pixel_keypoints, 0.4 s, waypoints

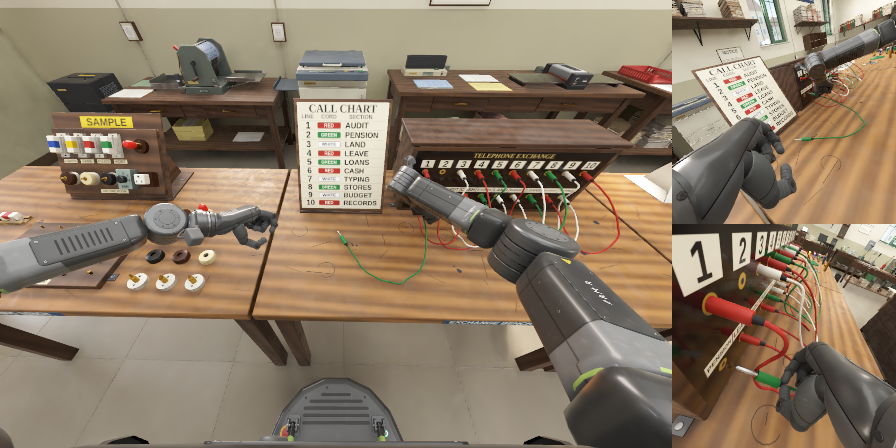R 298 -31 770, 5 41 91, 99 11 -10, 0, tips 15 37 107, 19 52 108, 7 45 63, -10 44 56, -22 42 51. L -172 35 588, 52 58 63, -56 79 -26, 7, tips 18 -31 106, 18 -63 108, 6 -43 74, -10 -40 66, -21 -39 60. Base. Head 0 46. Camera 611, 0 -68 -73

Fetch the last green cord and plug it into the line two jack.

R596454508582484503588486502t503508496i501493495m500500500r500499500l500500500 L397476501430527499438510502t500500500i500500500m500500500r500500500l500500500 B500500500
